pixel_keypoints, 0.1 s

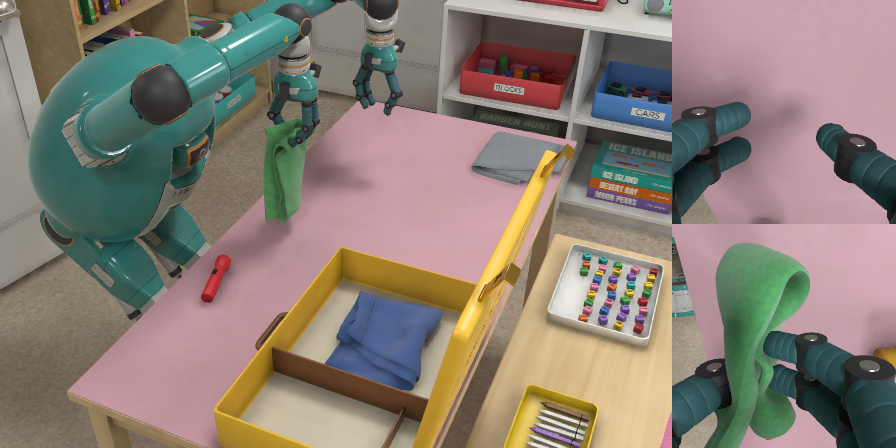R -75 -169 1552, 2 82 57, 88 26 -40, 3, tips 0 -25 144, 12 -4 143, -12 -4 144. L 94 -269 1765, 0 82 57, 72 40 -57, 39, tips 0 28 146, 12 -28 147, -12 -27 146. Base. Camera 978, -1 -82 -58

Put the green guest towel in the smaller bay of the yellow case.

R450282492450366492457369493t500531486i500481488m500478486 L542246500549326501532316499t500500500i500500500m500499500
